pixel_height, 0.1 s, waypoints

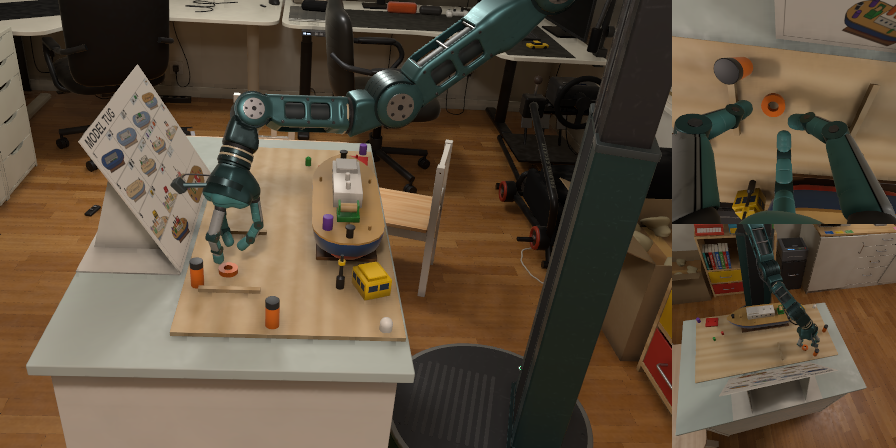R -152 653 1023, 0 100 -1, 38 1 93, 36, tips 0 -50 153, 13 7 153, -13 7 153. Base. Camera 716, 3 51 86, 100 -6 0

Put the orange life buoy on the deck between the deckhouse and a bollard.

R233253038500500500499t500500500i500500500m500500500 B500500500
